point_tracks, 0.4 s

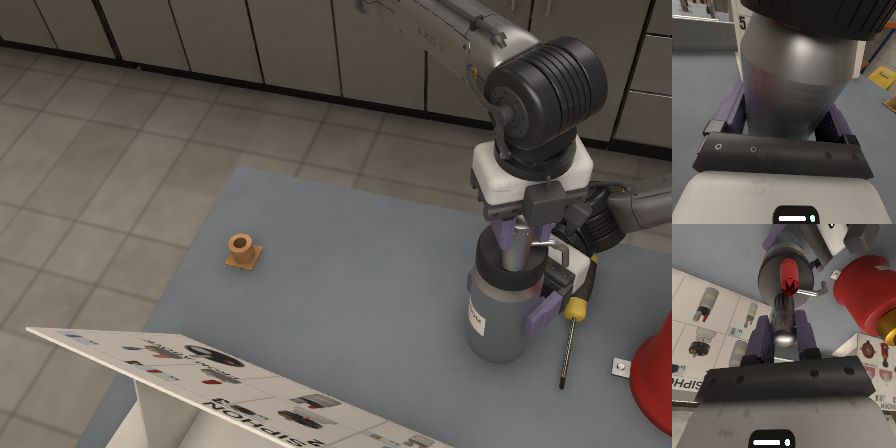R 185 1 714, 9 62 78, 98 -19 4, 28. L 205 92 866, -73 58 -36, -67 -54 51, 78. Camera 843, -9 -62 -78
0: (534.9, 138.4, 0.621)
1: (496.2, 228.1, 0.713)
2: (542.3, 219.1, 0.715)
10: (564.6, 240.3, 0.909)
11: (472.4, 275.1, 0.891)
12: (536.7, 323.2, 0.841)

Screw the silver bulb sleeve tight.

0: (534.5, 138.6, 0.621)
1: (506.6, 216.1, 0.722)
2: (531.7, 231.2, 0.707)
10: (564.6, 240.2, 0.909)
11: (476.3, 278.1, 0.888)
12: (532.5, 320.1, 0.844)
